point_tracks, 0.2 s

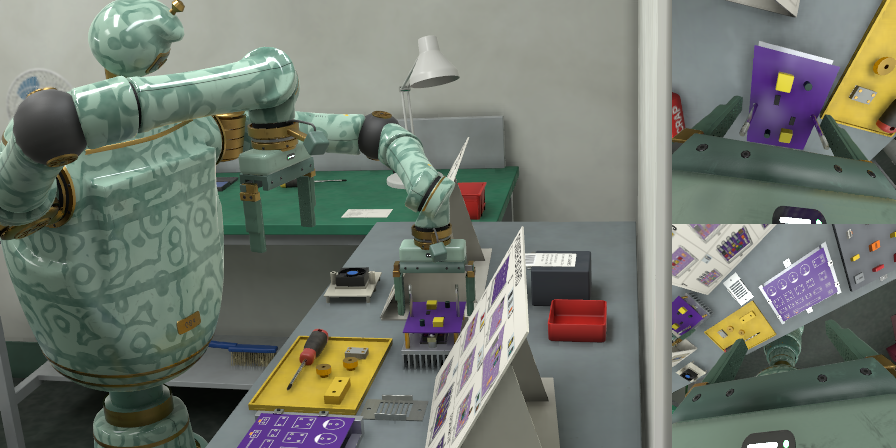R -73 9 1420, 8 95 29, -53 28 -80, 110. L 175 147 1797, 8 95 30, -98 1 21, 110. Base. Camera 754, -8 -95 -29
0: (274.2, 145.0, 1.385)
1: (308.6, 216.3, 1.472)
2: (254.8, 243.3, 1.368)
10: (431.5, 242.2, 1.761)
11: (398.2, 306.5, 1.811)
12: (471.9, 306.9, 1.783)
base: (0.000, 0.000, 0.000)

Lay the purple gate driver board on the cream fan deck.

0: (274.3, 145.1, 1.385)
1: (308.6, 216.3, 1.472)
2: (254.8, 243.4, 1.368)
10: (431.5, 247.3, 1.765)
11: (398.2, 311.3, 1.814)
12: (471.8, 311.8, 1.787)
